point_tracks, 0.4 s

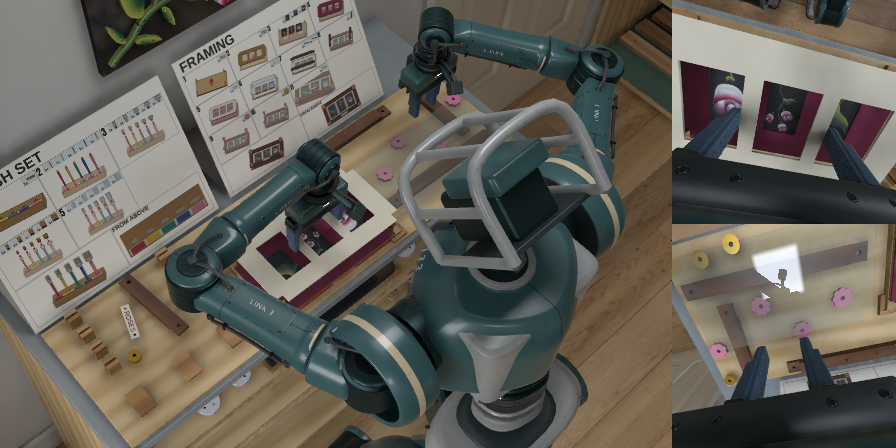R 171 -236 1913, -4 55 83, -74 54 -40, 37. L -38 9 1799, -4 55 84, -74 54 -39, 96. Base. Camera 1588, 3 -55 -83
0: (429.0, 61.7, 1.813)
1: (431.6, 96.7, 1.925)
2: (411.3, 110.9, 1.902)
10: (316.0, 190.7, 1.699)
11: (291.0, 245.0, 1.777)
12: (337.9, 210.9, 1.822)
base: (0.000, 0.000, 0.000)

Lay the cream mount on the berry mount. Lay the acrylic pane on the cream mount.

0: (428.8, 62.0, 1.813)
1: (431.5, 96.9, 1.925)
2: (411.2, 111.1, 1.902)
10: (316.4, 192.6, 1.705)
11: (293.9, 244.8, 1.785)
12: (335.8, 214.4, 1.826)
